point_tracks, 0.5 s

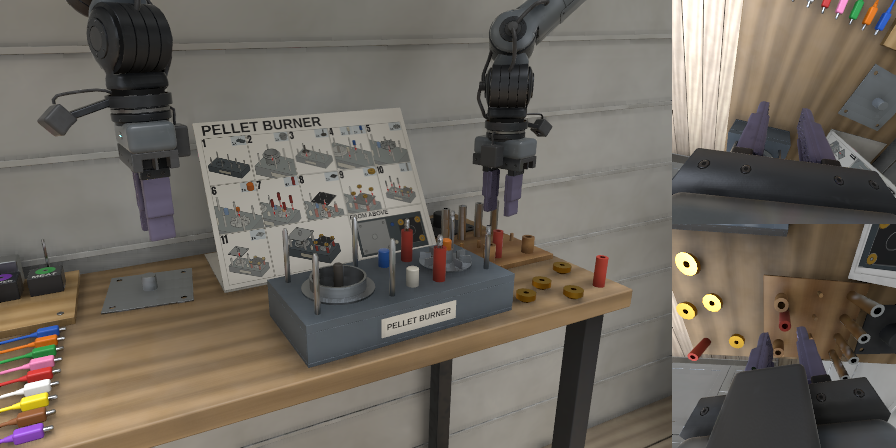R 293 -32 925, 3 95 31, -62 -22 75, 32. L -213 0 617, 3 95 31, -50 -25 83, 36. Base. Camera 373, -3 -95 -31
0: (504.2, 137.9, 0.887)
1: (512.2, 208.1, 0.905)
2: (487.3, 202.4, 0.944)
10: (141.6, 121.2, 0.580)
11: (151.3, 217.3, 0.640)
12: (161.7, 229.2, 0.594)
base: (0.000, 0.000, 0.000)

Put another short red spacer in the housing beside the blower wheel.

0: (503.6, 146.6, 0.893)
1: (511.4, 216.2, 0.912)
2: (486.7, 210.0, 0.950)
10: (141.8, 121.2, 0.580)
11: (151.5, 217.3, 0.640)
12: (162.0, 229.2, 0.594)
